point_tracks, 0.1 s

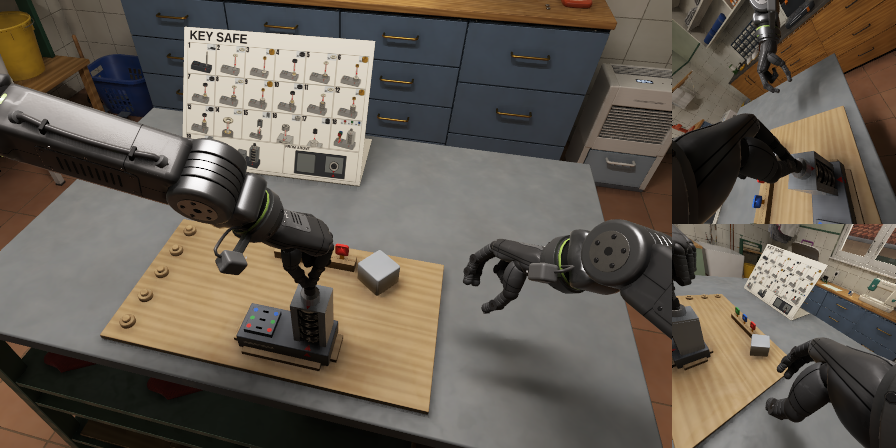R 197 93 623, -39 72 58, -19 -68 71, 34, tips 12 16 104, 20 63 105, 5 63 105, -8 34 55, -18 33 50. L -34 74 605, 1 73 69, -96 20 -19, 0, tips 12 -33 104, 14 -41 105, 5 -37 57, -9 -35 51, -18 -34 46. Base. Camera 638, -1 -73 -69
0: (536.6, 228.4, 0.554)
1: (488.1, 307.1, 0.604)
2: (471.6, 276.1, 0.642)
3: (0.012, 0.016, 0.104)
4: (0.020, 0.063, 0.105)
5: (0.005, 0.063, 0.105)
6: (-0.008, 0.034, 0.055)
7: (-0.018, 0.033, 0.050)
10: (304.0, 211.1, 0.523)
11: (301.9, 280.5, 0.603)
12: (316.6, 277.2, 0.607)
13: (0.012, -0.033, 0.104)
14: (0.014, -0.041, 0.105)
15: (0.005, -0.037, 0.057)
16: (-0.009, -0.035, 0.051)
17: (-0.018, -0.034, 0.046)
base: (0.000, 0.000, 0.000)

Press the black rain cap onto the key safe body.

0: (536.7, 228.0, 0.555)
1: (488.3, 306.7, 0.605)
2: (471.8, 275.7, 0.643)
7: (-0.018, 0.033, 0.049)
10: (304.4, 209.1, 0.522)
11: (300.8, 279.3, 0.602)
12: (317.5, 275.6, 0.606)
13: (0.013, -0.024, 0.104)
14: (0.013, -0.054, 0.106)
15: (0.005, -0.037, 0.061)
16: (-0.009, -0.034, 0.053)
17: (-0.018, -0.033, 0.048)
